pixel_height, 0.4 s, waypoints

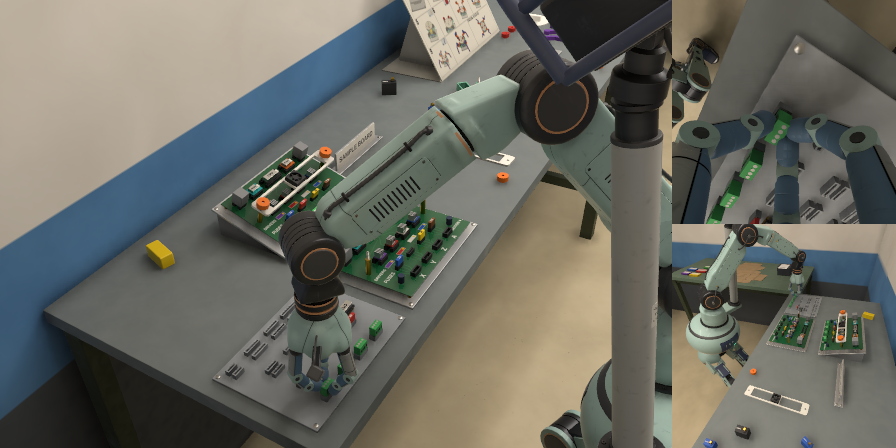R -63 793 696, 0 100 -2, -85 1 53, 6, tips 0 -16 146, 7 7 143, -5 7 143. Base. Camera 820, -3 59 81, 100 6 0

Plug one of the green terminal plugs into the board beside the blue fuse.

R323379031500500500524t500532478i470479469m529480470 B500500500
